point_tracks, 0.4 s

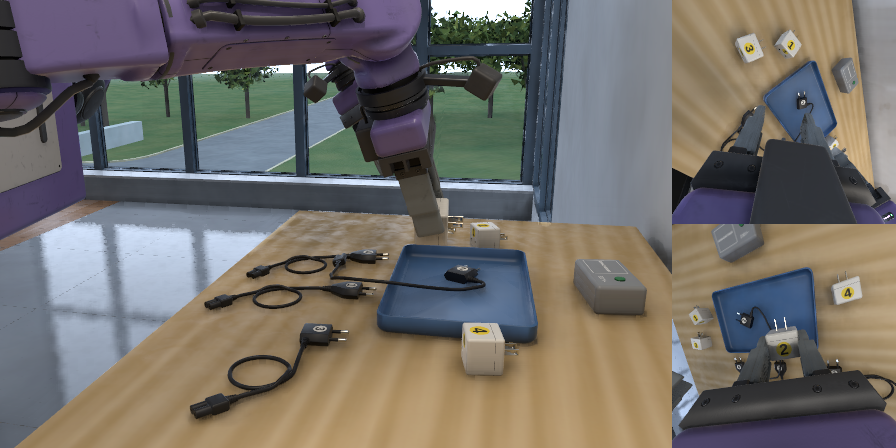R 100 -13 674, 32 83 45, -17 52 -83, 39. L 88 -93 895, 46 89 4, 49 -21 -85, 52. Camera 302, -2 -96 -27
0: (397.7, 108.2, 0.620)
1: (429.8, 197.4, 0.699)
2: (427.1, 225.4, 0.649)
10: (358.5, 81.7, 0.889)
11: (412.3, 149.7, 0.864)
12: (383.1, 164.9, 0.925)

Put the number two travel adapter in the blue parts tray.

0: (442.2, 151.0, 0.681)
1: (466.2, 247.2, 0.731)
2: (466.4, 261.4, 0.685)
10: (358.5, 81.7, 0.890)
11: (412.3, 149.7, 0.864)
12: (383.0, 164.9, 0.925)
